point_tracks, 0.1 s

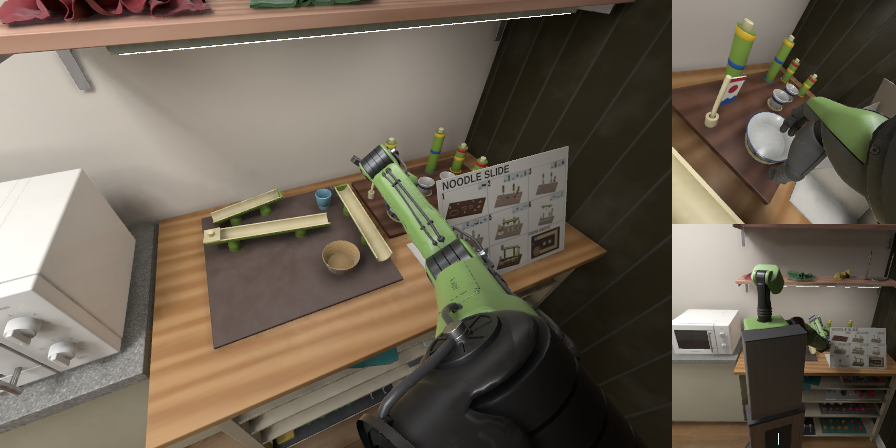R 181 -70 835, 6 65 76, 79 -50 37, 60, tips 15 10 124, 23 84 125, 6 87 125, -10 40 66. Base. Head -40 45. Camera 643, 0 -71 -70
0: (400.8, 167.0, 0.744)
1: (386.1, 205.7, 0.820)
2: (405.2, 193.2, 0.849)
3: (0.015, 0.010, 0.124)
4: (0.023, 0.084, 0.125)
5: (0.006, 0.087, 0.125)
6: (-0.010, 0.040, 0.066)
base: (0.000, 0.000, 0.000)
head: (-0.696, 0.782)

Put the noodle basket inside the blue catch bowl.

0: (392.9, 173.1, 0.714)
1: (383.3, 210.2, 0.797)
2: (396.0, 198.8, 0.819)
3: (0.015, 0.024, 0.124)
4: (0.023, 0.073, 0.125)
5: (0.006, 0.075, 0.125)
